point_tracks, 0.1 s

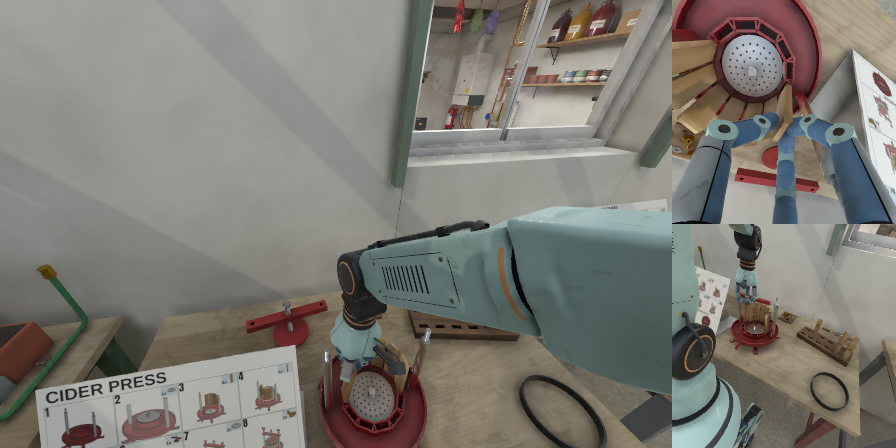R 31 294 485, -7 87 48, -98 3 -20, 5, tips 0 -14 146, 6 7 143, -6 7 143. Base. Camera 693, 0 -86 -50
0: (356.3, 326.6, 0.427)
1: (355.5, 363.7, 0.487)
2: (343.8, 365.6, 0.482)
3: (0.000, -0.014, 0.146)
4: (0.006, 0.007, 0.143)
5: (-0.006, 0.007, 0.143)
base: (0.000, 0.000, 0.000)

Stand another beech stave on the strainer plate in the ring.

0: (355.9, 327.6, 0.430)
1: (354.3, 364.8, 0.490)
2: (345.0, 366.3, 0.486)
3: (0.000, 0.002, 0.137)
4: (-0.006, -0.004, 0.134)
5: (0.006, -0.004, 0.134)
